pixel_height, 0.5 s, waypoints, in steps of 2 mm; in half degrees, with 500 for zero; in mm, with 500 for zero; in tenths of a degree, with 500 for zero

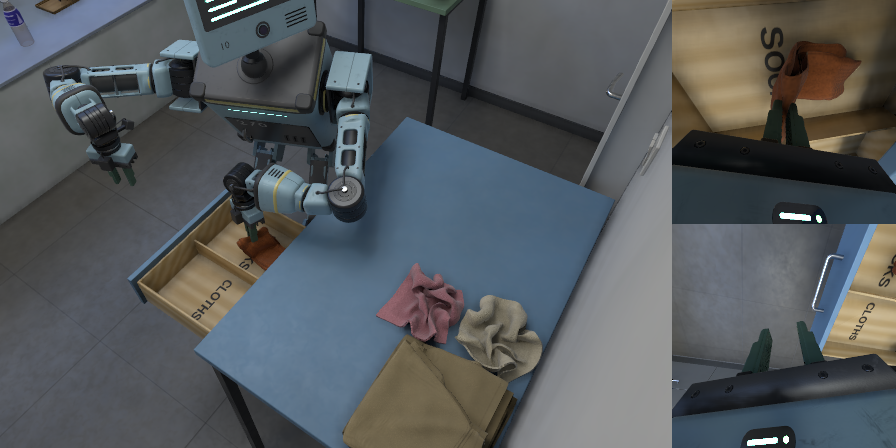R -612 1028 1012, 0 100 1, 98 0 -19, 35. L -280 1223 959, 4 98 -19, 61 -18 -77, 7. Base. Camera 1962, -2 77 63, 100 3 0

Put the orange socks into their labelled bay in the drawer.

L246238355507511491498 B500500500
